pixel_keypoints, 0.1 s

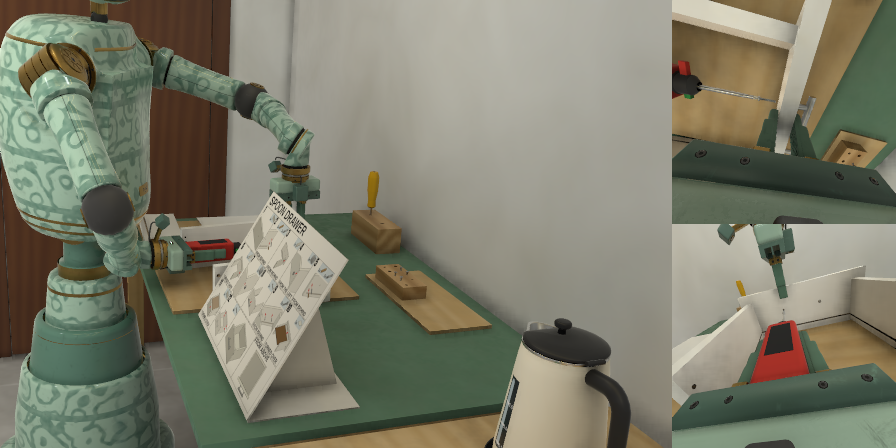R -274 59 1735, 90 -5 44, 44 29 -85, 42. L -101 9 1797, -4 95 30, 90 -9 42, 18. Base. Camera 644, 7 -96 -28

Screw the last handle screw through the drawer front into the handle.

R331542500378532498385542503 L459431500461504498453505502 B500500500
